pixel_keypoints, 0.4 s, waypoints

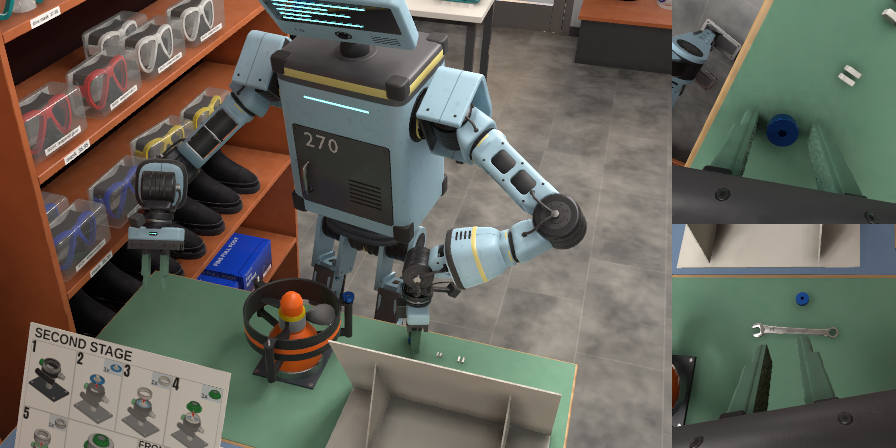R -390 128 1718, -3 100 -4, -100 -3 7, 24. L 179 267 1837, 0 83 55, -2 55 -83, 46. Base. Camera 1259, -1 -83 -56

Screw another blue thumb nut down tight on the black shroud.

R321504500 L579611500576677509576666491 B500500500
